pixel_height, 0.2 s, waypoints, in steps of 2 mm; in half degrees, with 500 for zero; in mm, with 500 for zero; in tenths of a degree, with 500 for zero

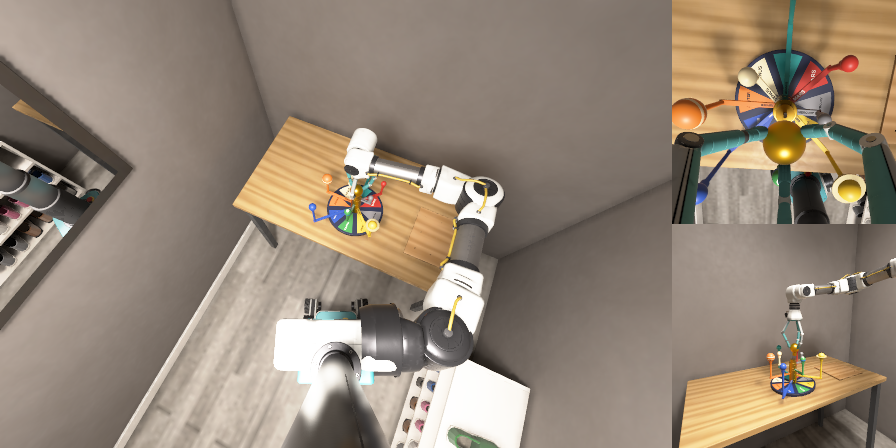R 79 1022 544, 0 100 0, 63 0 -78, 44, tips 0 -28 199, 25 14 199, -25 15 199. Base. Camera 2027, 0 93 36, 100 0 0

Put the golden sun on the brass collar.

R356186502500481500485t500520495i473485490m526485491 B500500500
